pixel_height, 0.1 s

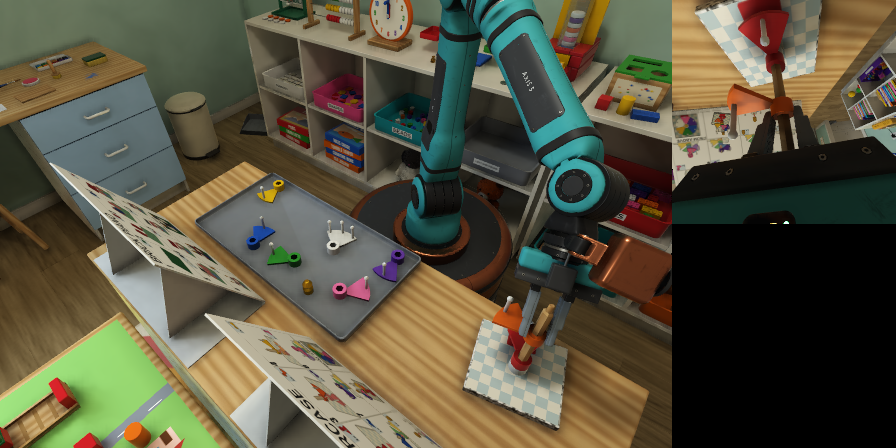R 277 554 316, -29 78 -56, 89 0 -46, 26. Camera 688, -4 69 72, 100 6 0

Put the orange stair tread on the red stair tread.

R528347087500500500474
